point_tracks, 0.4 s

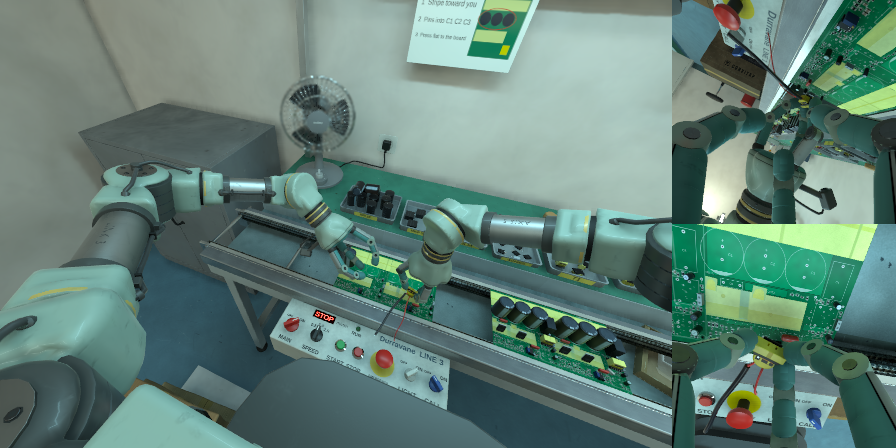R 205 172 637, -3 73 68, 76 46 -46, 16, tips 0 -32 146, 7 4 146, -7 4 146. L 68 101 603, 66 74 14, -24 3 97, 39, tips 0 32 146, 21 -12 146, -22 -13 147. Base. Head 22 42. Camera 679, 3 -73 -68
0: (430.2, 261.6, 0.556)
1: (410.1, 287.4, 0.646)
2: (423.1, 295.8, 0.629)
3: (0.000, -0.032, 0.146)
4: (0.007, 0.004, 0.146)
5: (-0.007, 0.004, 0.146)
10: (330.2, 228.3, 0.586)
11: (359.5, 263.9, 0.631)
12: (368.2, 267.1, 0.574)
13: (0.000, 0.032, 0.146)
14: (0.021, -0.012, 0.146)
15: (-0.022, -0.013, 0.147)
base: (0.000, 0.000, 0.000)
head: (0.385, 0.734)

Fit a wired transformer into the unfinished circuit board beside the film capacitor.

0: (435.7, 266.3, 0.547)
1: (418.3, 292.6, 0.636)
2: (423.9, 299.5, 0.622)
3: (0.000, -0.020, 0.143)
4: (-0.005, -0.004, 0.138)
5: (0.005, -0.004, 0.137)
10: (329.0, 231.1, 0.578)
11: (359.1, 266.5, 0.623)
12: (370.9, 265.7, 0.574)
13: (0.000, 0.028, 0.146)
14: (0.020, -0.011, 0.145)
15: (-0.019, -0.011, 0.145)
head: (0.384, 0.734)
